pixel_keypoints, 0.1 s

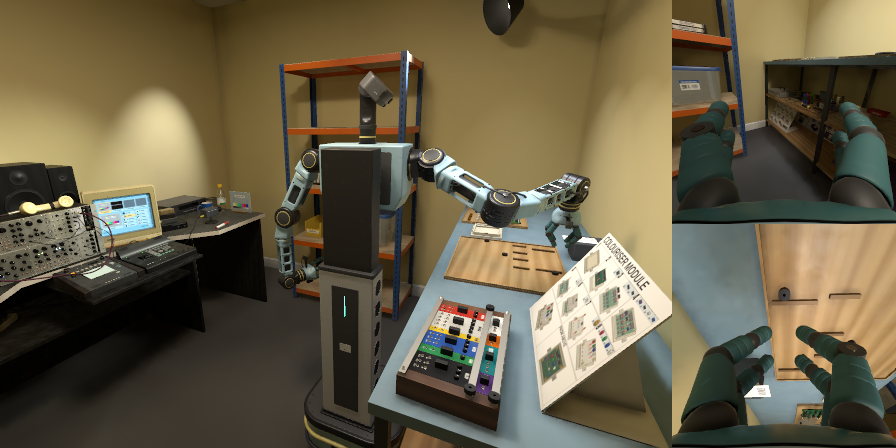R 806 62 1221, 13 86 49, -90 -11 43, 24, tips 18 -20 131, 19 20 131, -19 20 131, -19 -20 131. L -39 205 1668, 85 -25 46, 51 20 -84, 112, tips 19 66 131, 19 -66 131, -19 -66 131, -19 66 131. Base. Camera 1401, -2 -96 -28

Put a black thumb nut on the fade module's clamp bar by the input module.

R726497510726541510713539510t500500500i500500500m500499500r500500500 L469572500 B500500500
